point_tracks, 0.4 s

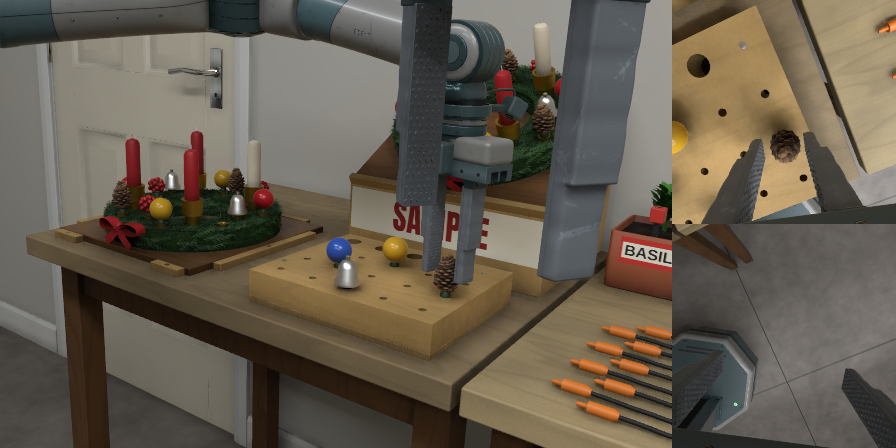R 77 -6 372, -4 96 27, 38 26 -89, 128. L 138 53 863, -4 96 26, 63 23 -74, 43. Base. Camera 358, 4 -96 -26
0: (503.2, -24.9, 0.341)
1: (412.9, 183.1, 0.438)
2: (574.0, 253.8, 0.307)
10: (454.5, 170.5, 0.831)
11: (465.7, 272.9, 0.839)
12: (427.8, 258.9, 0.886)
base: (0.000, 0.000, 0.000)

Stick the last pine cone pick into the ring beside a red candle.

0: (503.1, -25.0, 0.340)
1: (412.9, 183.2, 0.438)
2: (574.1, 253.8, 0.307)
10: (453.0, 187.6, 0.837)
11: (464.3, 289.2, 0.845)
12: (426.7, 274.5, 0.892)
